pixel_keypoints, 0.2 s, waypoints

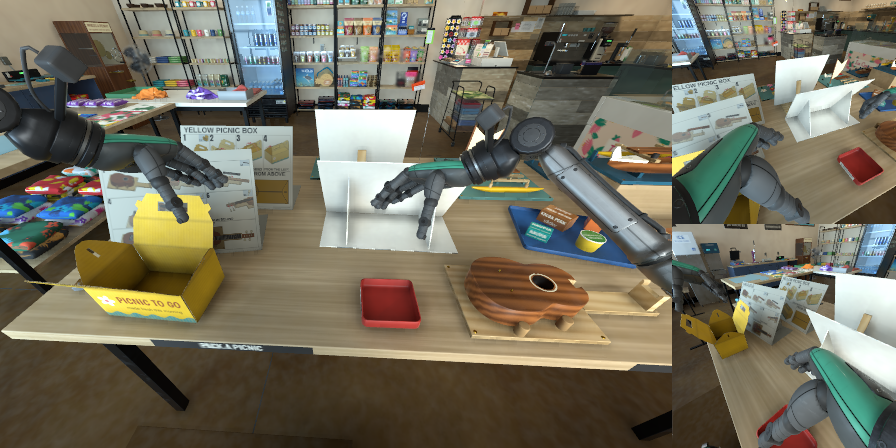R 114 -15 462, -52 83 21, -53 -50 68, 96, tips 15 -12 123, 21 106 124, 4 106 125, -13 107 122, -28 104 102. L -219 -48 409, 57 70 44, -11 59 -80, 96, tips 15 12 123, 21 -106 124, 4 -106 125, -13 -107 122, -28 -104 102. Base. Camera 527, -1 -80 -60

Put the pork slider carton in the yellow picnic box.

R597398472582512474537465478t500500500i500500500m500500500r500500500l500500500 L288362472335488475377432478 B514443483
